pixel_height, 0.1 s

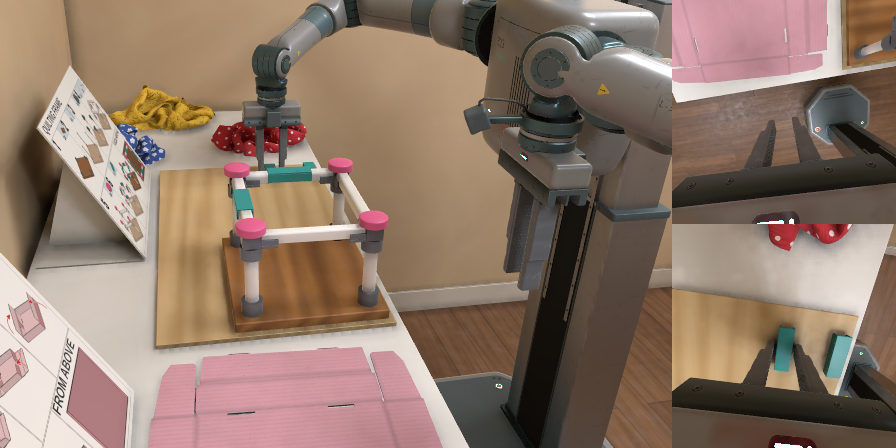R -129 614 1495, 0 100 0, 98 0 21, 37. L 247 419 723, 0 100 0, -20 0 98, 31. Base. Camera 640, 2 45 89, 100 -4 0

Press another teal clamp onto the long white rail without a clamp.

R270170025 L521270221 B500500500
